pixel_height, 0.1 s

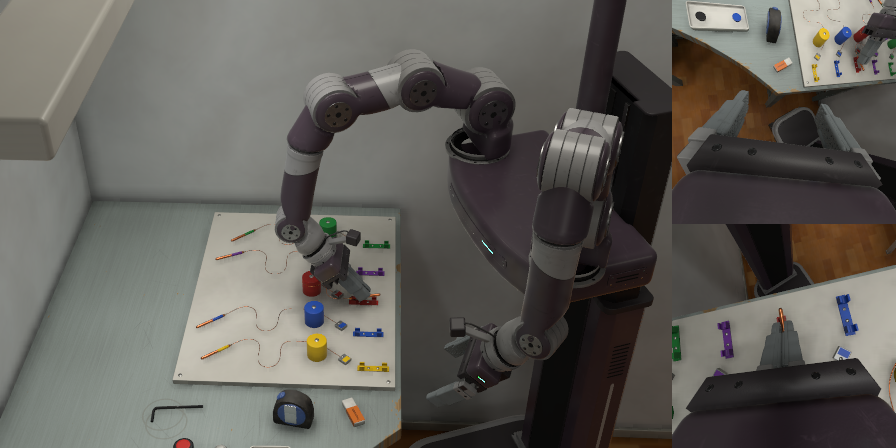R 45 1328 1489, 63 77 -6, -9 0 -100, 4. L 176 1172 1108, -56 75 34, 35 -16 92, 94. Base. Camera 1361, 0 61 79, 100 1 0

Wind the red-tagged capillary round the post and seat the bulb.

R361293026501500507496 L445373189 B500500500
